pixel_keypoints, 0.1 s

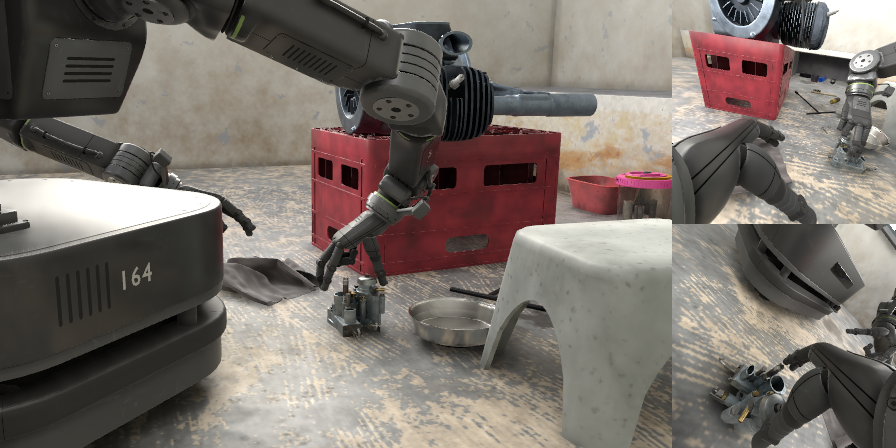R 29 95 1148, -1 98 22, -98 4 -21, 81, tips 13 -11 103, 20 89 104, 5 90 105, -8 34 56, -18 33 50. L -187 16 1216, 57 76 -32, -64 16 -75, 81, tips 13 11 103, 20 -89 104, 5 -90 105, -9 -34 56, -18 -32 50. Camera 409, 0 -98 -21

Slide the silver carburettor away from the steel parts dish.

R517500504546602505486608505t500500500m500500500r500500500l500500500 L357436500t500500500r500500500l500500500
